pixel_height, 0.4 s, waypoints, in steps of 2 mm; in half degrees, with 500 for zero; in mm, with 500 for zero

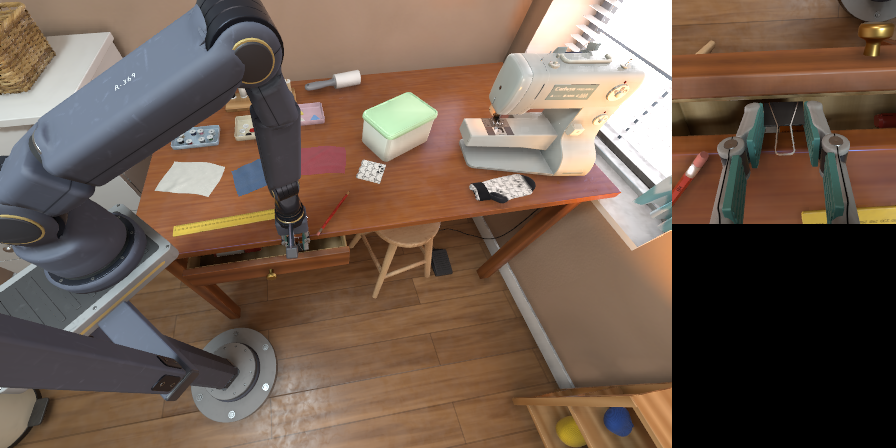R -104 654 353, 0 100 -5, -99 -1 -16, 31. Camera 1393, 0 84 54, 100 0 0

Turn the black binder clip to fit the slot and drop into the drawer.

R296245367513500503494
